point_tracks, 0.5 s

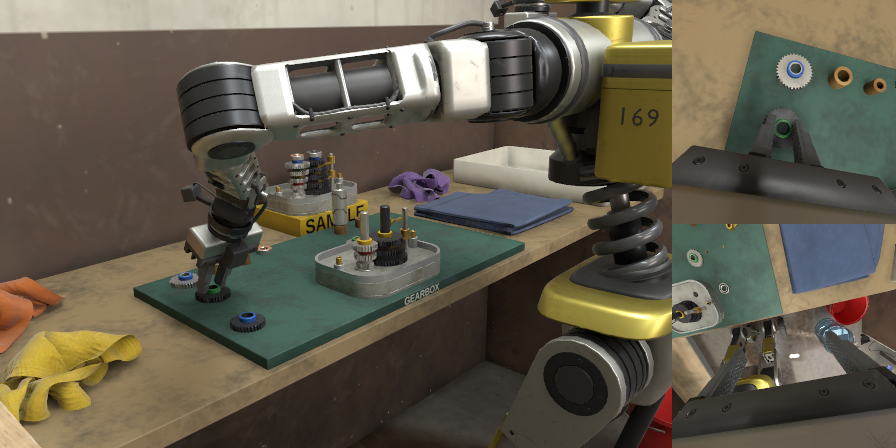R 366 -276 1213, 3 96 28, 72 -22 66, 110. L -206 96 1056, -32 74 59, 72 -22 66, 24. Base. Camera 1228, -3 -96 -28
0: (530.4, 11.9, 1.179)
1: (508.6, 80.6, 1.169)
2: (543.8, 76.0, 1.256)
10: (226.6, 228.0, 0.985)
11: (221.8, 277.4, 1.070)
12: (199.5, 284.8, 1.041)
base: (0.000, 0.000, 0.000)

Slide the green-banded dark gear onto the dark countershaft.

10: (237.1, 200.7, 0.977)
11: (225.4, 254.5, 1.055)
12: (215.3, 257.6, 1.042)
